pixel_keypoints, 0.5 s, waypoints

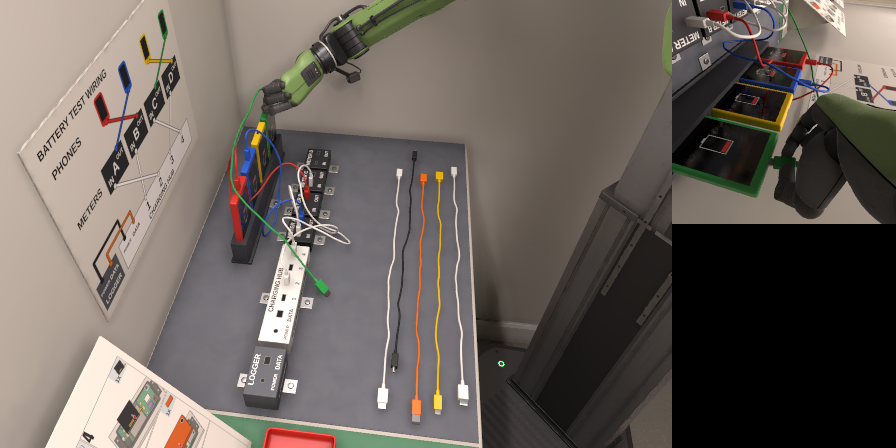R -149 -248 1136, -86 22 45, -18 70 -69, 1, tips 14 35 105, 18 58 109, 7 45 63, -10 43 56. Base. Camera 824, 0 -69 -73

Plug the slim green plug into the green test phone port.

R477291504428316502426323506t506520488i505478484m500500500r500500500 B500500500
